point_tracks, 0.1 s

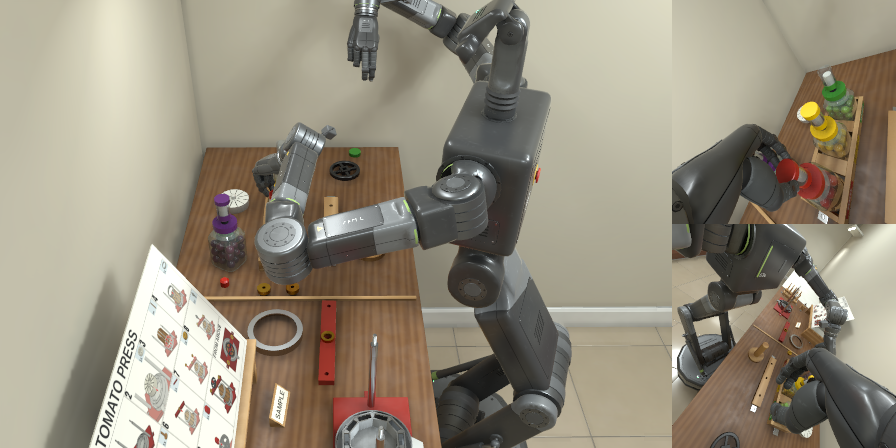R 83 -392 1783, -3 77 63, -8 63 -77, 26, tips 15 26 124, 23 67 125, 7 67 125, -10 40 65, -21 39 59. L -141 -75 1651, -3 77 64, 75 44 -49, 27, tips 16 -24 124, 20 -67 125, 0 -65 124, -10 -43 56, -22 -41 51. Base. Camera 1191, 0 -78 -63
0: (369.9, 26.9, 1.707)
1: (367.6, 67.1, 1.801)
2: (366.9, 75.3, 1.765)
3: (0.015, 0.026, 0.124)
4: (0.023, 0.067, 0.125)
5: (0.007, 0.067, 0.125)
6: (-0.010, 0.040, 0.065)
7: (-0.021, 0.039, 0.059)
10: (274.8, 149.7, 1.574)
11: (283.0, 195.8, 1.639)
12: (269.1, 187.6, 1.663)
13: (0.016, -0.024, 0.124)
14: (0.020, -0.067, 0.125)
15: (0.000, -0.065, 0.124)
16: (-0.010, -0.043, 0.056)
17: (-0.022, -0.041, 0.051)
base: (0.000, 0.000, 0.000)

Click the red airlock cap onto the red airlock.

0: (369.8, 26.9, 1.707)
1: (367.5, 67.1, 1.801)
2: (366.7, 75.4, 1.765)
7: (-0.021, 0.039, 0.060)
10: (274.6, 153.3, 1.579)
11: (281.0, 198.0, 1.647)
12: (271.1, 192.2, 1.663)
13: (0.021, -0.074, 0.098)
14: (0.020, -0.039, 0.114)
15: (0.005, -0.042, 0.112)
17: (-0.021, -0.041, 0.052)
